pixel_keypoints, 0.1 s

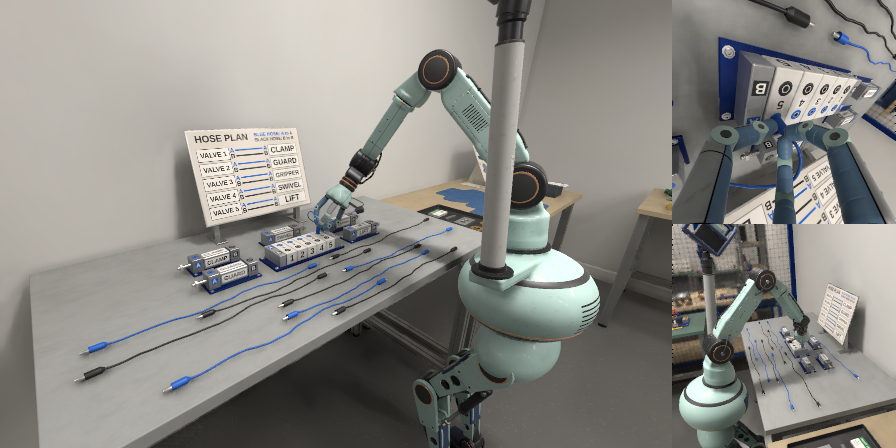R -54 1 1097, -58 82 2, -68 -47 -56, 7, tips 0 -17 146, 7 5 142, -7 5 142. Base. Camera 1321, 3 -93 -36

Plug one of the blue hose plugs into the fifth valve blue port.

R503456498484502496480498502t500500500i486491491m514491490 B500500500
